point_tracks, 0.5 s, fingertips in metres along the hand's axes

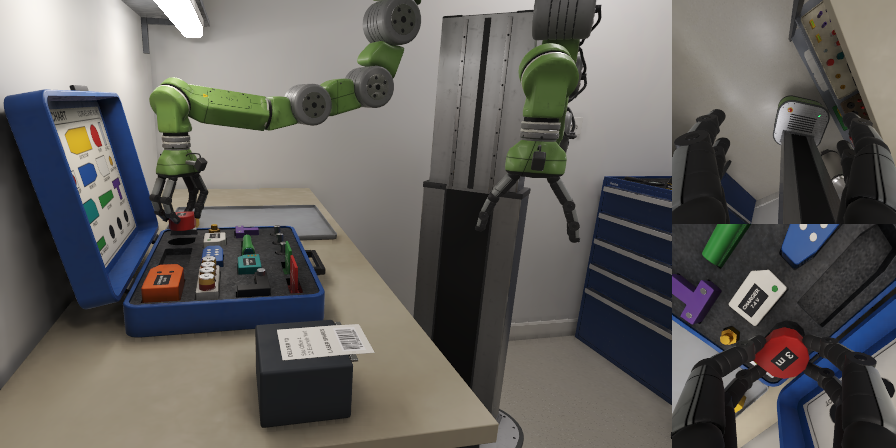R -353 -23 1052, -2 96 27, -56 22 -80, 39, tips 19 -27 146, 18 28 146, -18 30 146, -18 -29 146. L 330 5 797, -3 97 26, -93 -12 35, 126, tips 18 74 147, 18 -74 147, -18 -74 147, -18 74 147. Base. Camera 1225, 3 -97 -26
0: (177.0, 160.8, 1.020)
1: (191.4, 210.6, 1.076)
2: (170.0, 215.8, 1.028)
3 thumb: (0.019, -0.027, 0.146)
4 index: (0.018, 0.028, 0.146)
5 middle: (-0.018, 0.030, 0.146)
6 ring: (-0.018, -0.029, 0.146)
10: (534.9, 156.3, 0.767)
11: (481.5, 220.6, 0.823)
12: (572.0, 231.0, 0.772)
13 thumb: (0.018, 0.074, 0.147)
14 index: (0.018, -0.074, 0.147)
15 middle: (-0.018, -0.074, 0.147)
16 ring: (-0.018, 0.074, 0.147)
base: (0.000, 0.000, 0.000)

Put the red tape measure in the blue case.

0: (176.4, 168.1, 1.020)
1: (187.8, 218.4, 1.069)
2: (171.8, 222.3, 1.033)
3 thumb: (0.019, -0.017, 0.144)
4 index: (0.018, 0.014, 0.142)
5 middle: (-0.018, 0.014, 0.142)
6 ring: (-0.018, -0.012, 0.143)
10: (535.0, 156.1, 0.767)
11: (481.6, 220.4, 0.824)
12: (572.0, 230.8, 0.772)
